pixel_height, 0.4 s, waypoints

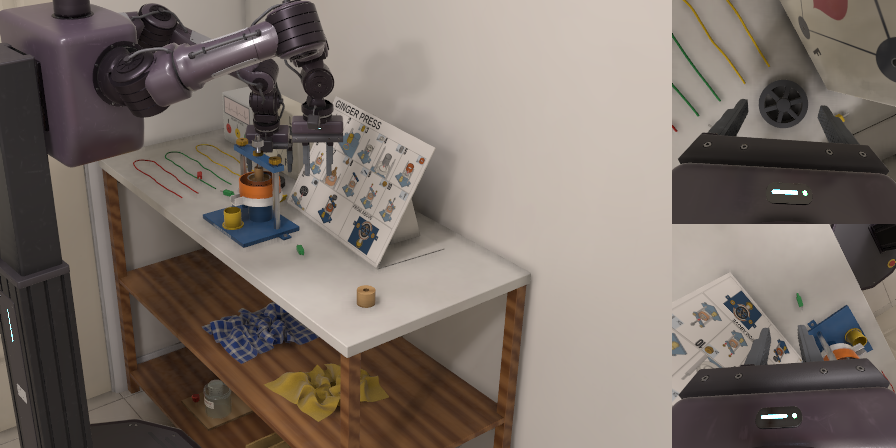R -40 827 1968, 0 100 0, -100 0 -1, 36. L -177 981 2357, 1 97 24, 100 0 -4, 96. Base. Camera 1040, 0 44 90, 100 0 0

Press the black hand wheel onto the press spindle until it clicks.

R317168213500500500500 L269166058 B500500500
